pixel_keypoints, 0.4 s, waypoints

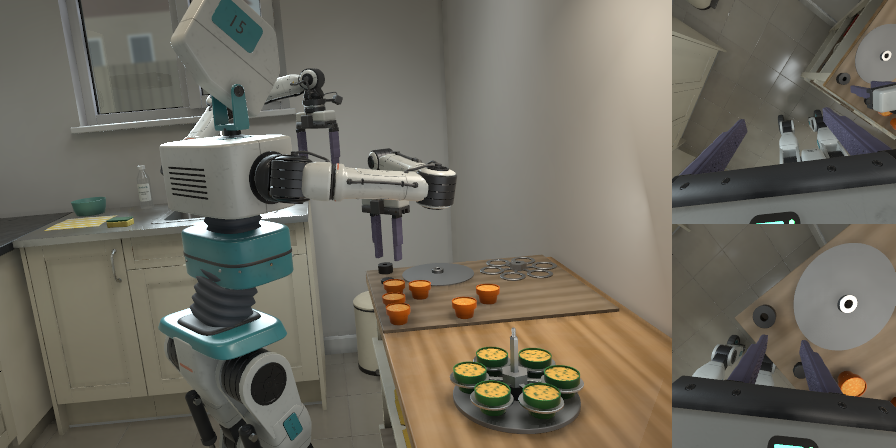R 144 84 1578, 8 97 21, 73 8 -68, 54. L -47 -169 1725, 9 97 22, 68 10 -73, 128. Base. Camera 1373, -8 -97 -22

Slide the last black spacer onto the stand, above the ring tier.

R545486535538545534558549535 L480355500500416500468414500 B500500500
